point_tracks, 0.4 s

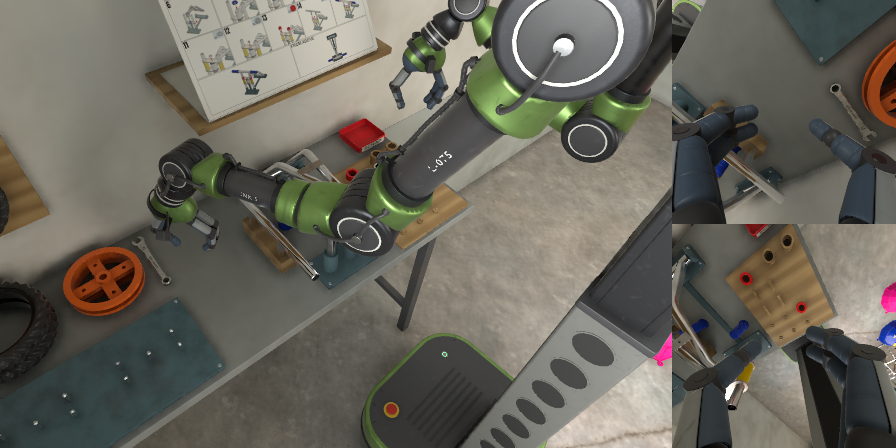R 180 -278 1096, -3 64 77, 98 -13 15, 48, tips 0 -33 145, 12 32 146, -12 32 146. L -303 40 1020, 11 65 76, -99 -3 16, 53, tips 0 36 140, 12 -34 138, -12 -35 140. Base. Camera 960, 4 -64 -77
0: (423.9, 52.2, 1.003)
1: (400.1, 101.8, 1.090)
2: (428.9, 99.0, 1.101)
3: (0.000, -0.033, 0.145)
4: (0.012, 0.032, 0.146)
5: (-0.012, 0.032, 0.146)
10: (170.9, 203.3, 0.929)
11: (175.2, 241.3, 1.026)
12: (207.9, 242.5, 1.014)
13: (0.000, 0.036, 0.140)
14: (0.012, -0.034, 0.138)
15: (-0.012, -0.035, 0.140)
base: (0.000, 0.000, 0.000)

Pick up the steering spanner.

3: (0.000, -0.034, 0.145)
10: (149.0, 209.2, 0.934)
11: (153.5, 247.4, 1.029)
12: (189.0, 246.6, 1.020)
13: (0.000, 0.039, 0.138)
14: (0.012, -0.038, 0.139)
15: (-0.012, -0.038, 0.139)
